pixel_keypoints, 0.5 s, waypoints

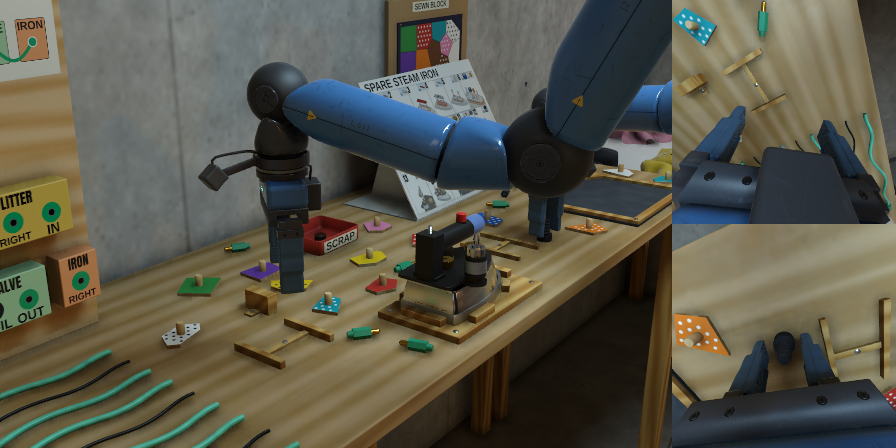R 389 4 1523, 2 95 33, -75 23 -62, 42. L -64 56 1049, 2 94 33, 19 32 -93, 94. Base. Camera 536, -2 -94 -33

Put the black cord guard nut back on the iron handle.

R711420503712508498699516508 L446429500 B500500500
